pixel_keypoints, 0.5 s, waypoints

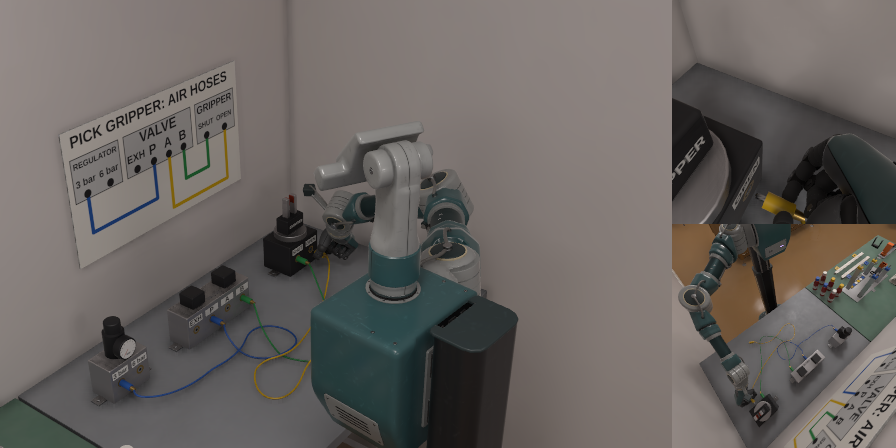R -37 83 2252, -48 74 48, 51 -21 83, 0, tips 18 37 106, 18 60 108, 7 45 63, -10 42 56, -22 42 51. Base. Camera 1224, 0 -87 -50

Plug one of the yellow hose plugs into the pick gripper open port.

R502493502478548504480546501t501510495i502490495m500500500r499500500l501499500 B500500499
